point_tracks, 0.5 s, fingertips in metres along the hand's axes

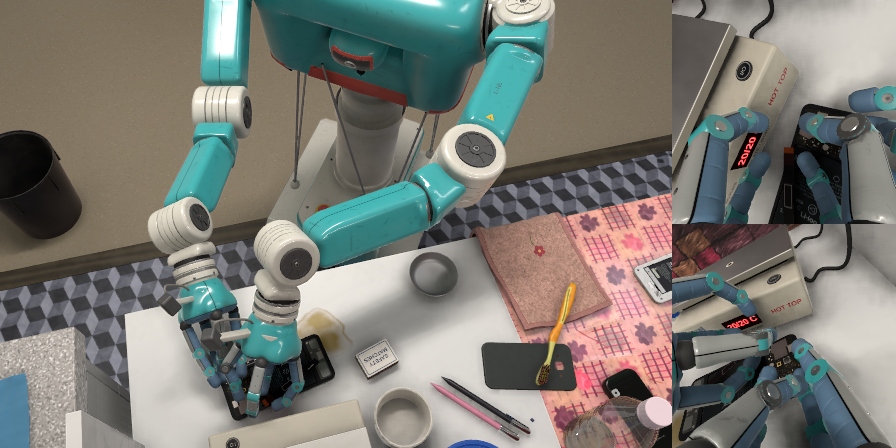R -154 203 794, 33 94 -11, -44 25 86, 0, tips 0 17 114, 18 0 131, 0 21 131, -18 0 131. L -105 236 771, -20 94 28, -97 -22 5, 38, tips 0 26 123, 26 0 123, 0 -26 123, -26 0 123. Camera 1579, 1 -50 -87
0: (199.3, 286.5, 0.807)
1: (227.1, 367.9, 0.785)
2: (223.1, 368.3, 0.803)
3 thumb: (0.000, 0.017, 0.114)
4 index: (0.018, 0.000, 0.131)
5 middle: (0.000, 0.021, 0.131)
6 ring: (-0.018, 0.000, 0.131)
10: (272.7, 318.2, 0.738)
11: (237.2, 391.8, 0.773)
12: (278.3, 401.9, 0.770)
13 thumb: (0.000, 0.026, 0.123)
14 index: (0.026, 0.000, 0.123)
15 middle: (0.000, -0.026, 0.123)
16 ring: (-0.026, 0.000, 0.123)

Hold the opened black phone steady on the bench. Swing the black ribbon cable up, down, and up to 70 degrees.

0: (200.3, 288.6, 0.813)
1: (228.0, 369.4, 0.792)
2: (224.2, 369.7, 0.809)
3 thumb: (0.000, 0.021, 0.111)
5 middle: (0.000, 0.016, 0.129)
10: (274.8, 320.1, 0.745)
11: (242.2, 393.6, 0.780)
12: (277.6, 402.3, 0.778)
13 thumb: (0.000, 0.021, 0.123)
14 index: (0.021, 0.000, 0.123)
15 middle: (0.000, -0.021, 0.123)
16 ring: (-0.021, 0.000, 0.123)
